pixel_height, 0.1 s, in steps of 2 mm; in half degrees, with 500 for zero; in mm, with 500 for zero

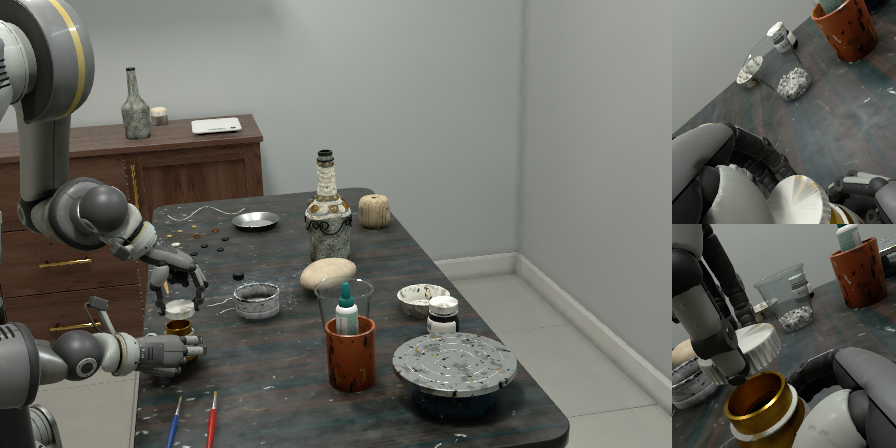R -284 605 1225, 12 42 90, 99 0 -13, 45, tips 13 10 105, 19 67 105, 4 68 105, -9 35 47, -18 35 43. L -276 534 1223, 0 100 0, -93 0 -38, 40, tips 13 -11 105, 20 -63 105, 4 -63 105, -8 -35 47, -18 -35 43. Camera 1384, -1 31 95, 100 4 0

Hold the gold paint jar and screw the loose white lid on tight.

R180344389500500500485t504545483i498475494m500476492r500500500l500500500 L176307422501499501485t505454481i497525492m500522491r500500500l501501501
